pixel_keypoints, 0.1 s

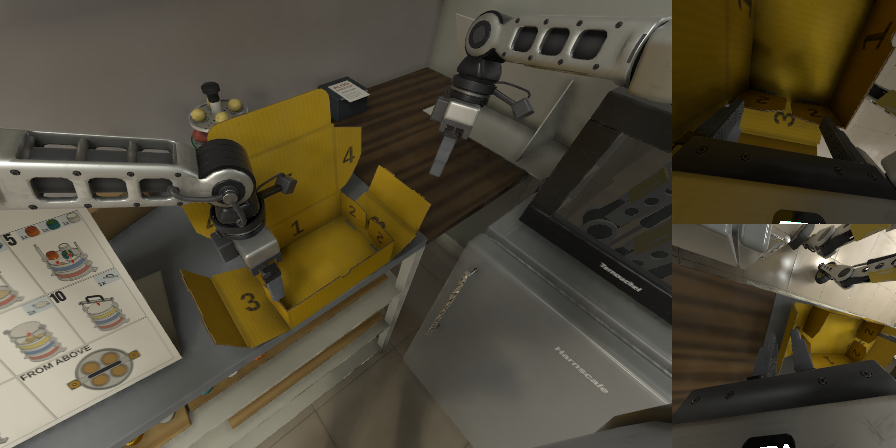R 190 -108 562, -21 80 56, -38 46 -80, 20. L -128 74 505, 0 63 77, 60 62 -50, 106. Base. Head -10 50. Camera 518, 0 -64 -77

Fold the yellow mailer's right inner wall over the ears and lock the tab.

R630339575602426556598432569 L408503518443612510408533516 B500500500
